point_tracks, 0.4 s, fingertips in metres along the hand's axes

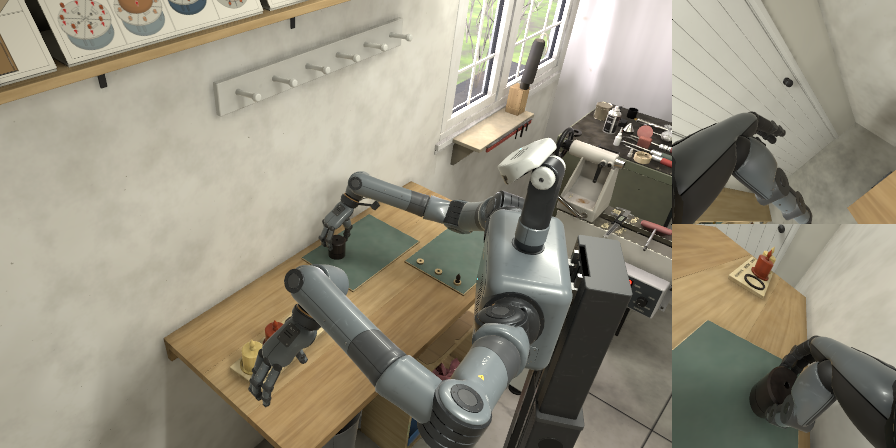R 4 60 1959, -1 79 61, -82 34 -46, 51, tips 17 13 123, 27 80 125, 6 80 125, -14 43 56. L -112 302 1160, -2 80 61, 74 -40 54, 96, tips 17 13 122, 29 -106 123, 6 -107 125, -18 -107 121. Camera 2169, 2 -80 -60
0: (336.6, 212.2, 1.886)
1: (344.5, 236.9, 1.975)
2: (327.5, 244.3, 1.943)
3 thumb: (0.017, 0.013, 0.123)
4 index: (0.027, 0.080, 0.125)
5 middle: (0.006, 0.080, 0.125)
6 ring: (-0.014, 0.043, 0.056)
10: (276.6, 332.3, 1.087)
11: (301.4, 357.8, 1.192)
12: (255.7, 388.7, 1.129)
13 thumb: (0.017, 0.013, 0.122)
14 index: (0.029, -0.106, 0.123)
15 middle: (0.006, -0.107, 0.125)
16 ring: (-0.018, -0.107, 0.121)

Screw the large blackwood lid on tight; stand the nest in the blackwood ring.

0: (336.6, 213.6, 1.889)
1: (343.9, 240.7, 1.968)
2: (328.1, 243.4, 1.955)
3 thumb: (0.021, 0.052, 0.112)
4 index: (0.025, 0.060, 0.121)
5 middle: (0.006, 0.060, 0.119)
6 ring: (-0.013, 0.042, 0.056)
10: (276.6, 332.6, 1.087)
11: (301.4, 358.0, 1.191)
12: (255.6, 389.1, 1.128)
